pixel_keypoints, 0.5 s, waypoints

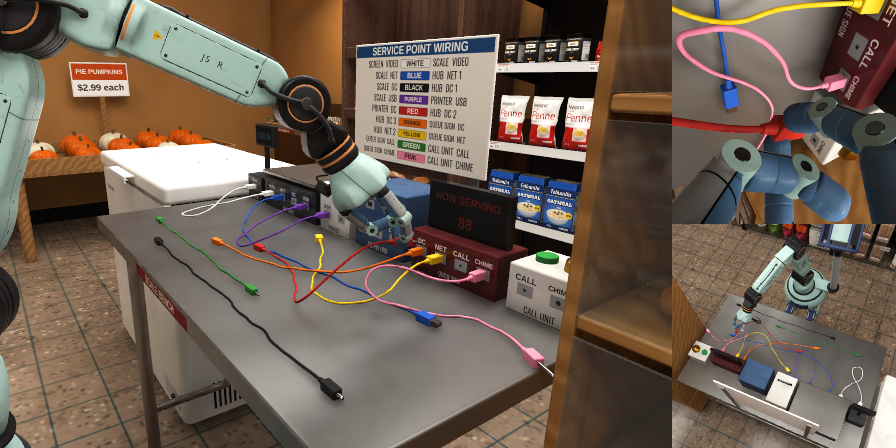R 96 23 770, 58 75 33, 80 -60 -2, 18, tips 0 28 101, 12 2 143, -11 1 142. Base. Camera 1153, 1 -96 -28

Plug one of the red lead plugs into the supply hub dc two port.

R488426631513504658521491669t500500500i480498489m520499489 B500500500
